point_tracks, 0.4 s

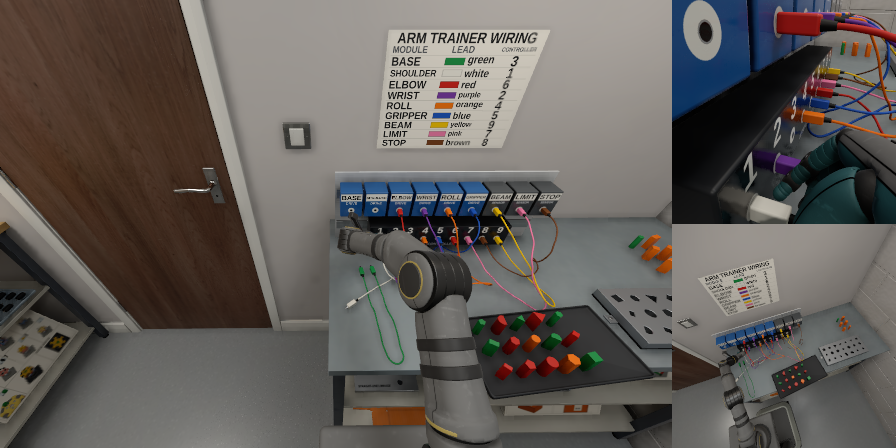R 146 57 885, 1 14 99, 100 1 -1, 13, tips 13 22 104, 13 58 105, 6 36 59. Base. Camera 667, 0 -77 -63
0: (385.2, 237.2, 0.766)
1: (373.8, 240.1, 0.885)
2: (383.7, 240.2, 0.885)
3: (0.013, 0.022, 0.104)
4: (0.013, 0.058, 0.105)
5: (0.006, 0.036, 0.059)
base: (0.000, 0.000, 0.000)

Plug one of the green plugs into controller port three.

0: (385.7, 235.9, 0.750)
1: (374.1, 238.9, 0.869)
2: (384.1, 239.1, 0.869)
3: (0.014, 0.021, 0.104)
4: (0.013, 0.057, 0.105)
5: (0.005, 0.036, 0.062)
